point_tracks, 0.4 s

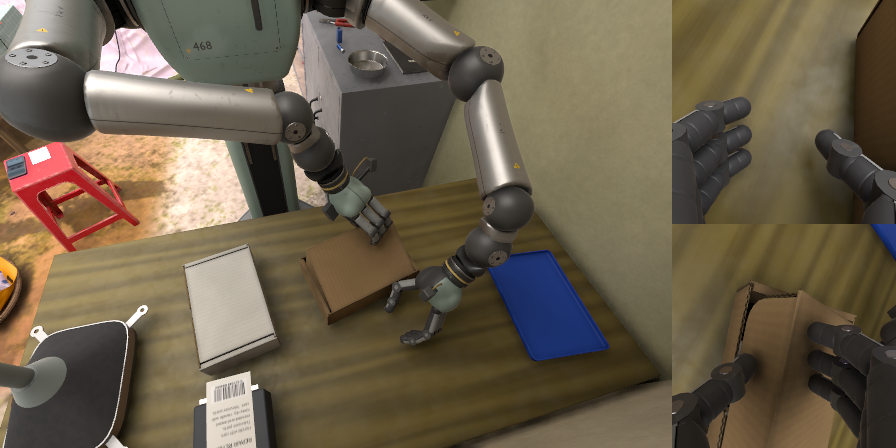R 74 10 666, 49 60 64, 63 26 -73, 38, tips 0 -30 145, 23 26 147, 0 26 146, -23 26 146. L 139 204 636, -58 70 40, -53 -71 47, 49, tips 0 34 145, 23 -33 147, 0 -33 147, -23 -33 147. Base. Camera 674, 2 -56 -82
0: (342.8, 191.6, 0.590)
1: (359.3, 224.0, 0.687)
2: (378.0, 231.0, 0.645)
3: (0.000, -0.030, 0.145)
4: (0.023, 0.026, 0.147)
5: (0.000, 0.026, 0.146)
6: (-0.023, 0.026, 0.146)
10: (441.3, 284.1, 0.588)
11: (390.3, 305.6, 0.652)
12: (410.8, 333.4, 0.620)
13: (0.000, 0.034, 0.145)
14: (0.023, -0.033, 0.147)
15: (0.000, -0.033, 0.147)
16: (-0.023, -0.033, 0.147)
base: (0.000, 0.000, 0.000)

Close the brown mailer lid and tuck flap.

0: (338.6, 192.4, 0.618)
1: (359.6, 228.0, 0.700)
2: (372.9, 231.0, 0.666)
3: (0.000, -0.021, 0.143)
5: (0.000, 0.026, 0.147)
6: (-0.023, 0.025, 0.146)
10: (440.7, 283.5, 0.589)
11: (389.4, 304.5, 0.654)
12: (410.8, 333.5, 0.620)
13: (0.000, 0.037, 0.144)
